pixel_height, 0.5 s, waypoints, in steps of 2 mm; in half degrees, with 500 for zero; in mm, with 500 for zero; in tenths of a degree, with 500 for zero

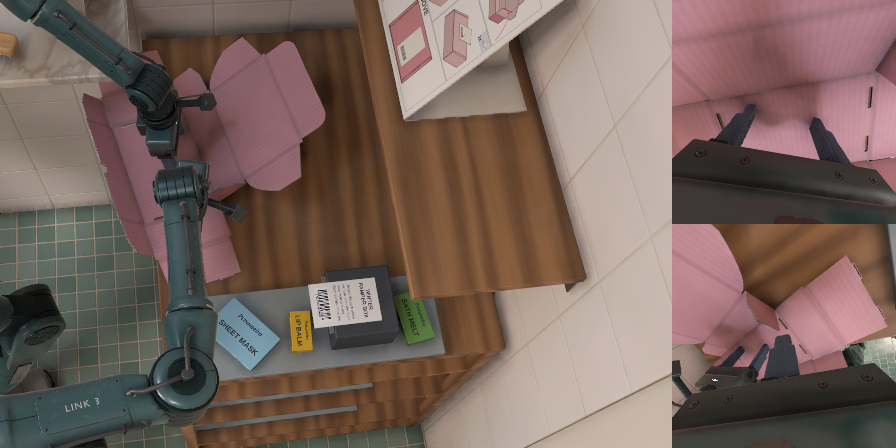R -95 1295 609, 6 94 34, -8 34 -94, 0. L -149 1380 756, 14 99 0, -1 0 -100, 76. Base. Camera 2156, 10 91 41, 99 -11 0

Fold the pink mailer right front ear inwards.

R135220431475463478500 L174151383499501500501 B500499500
